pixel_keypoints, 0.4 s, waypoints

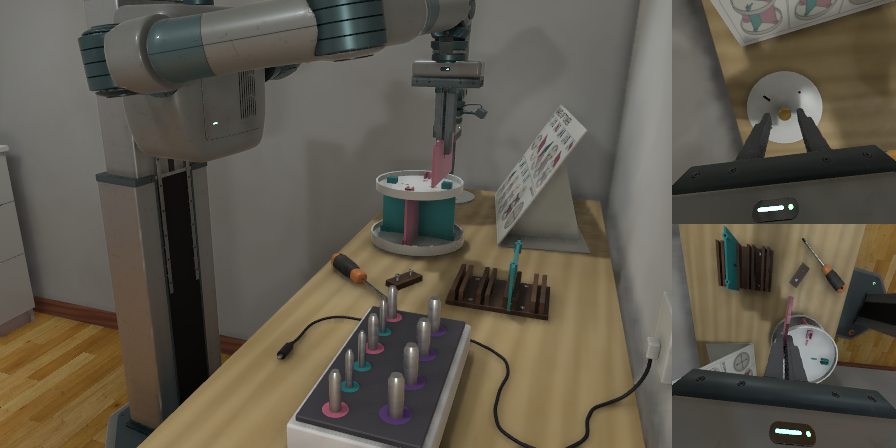R 213 -151 1117, 0 95 32, -92 -12 38, 4. L 318 -125 1612, 1 95 32, -34 31 -89, 48. Base. Camera 456, -1 -95 -32

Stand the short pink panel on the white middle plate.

R587294580589381579581379577 L612371500 B500500500
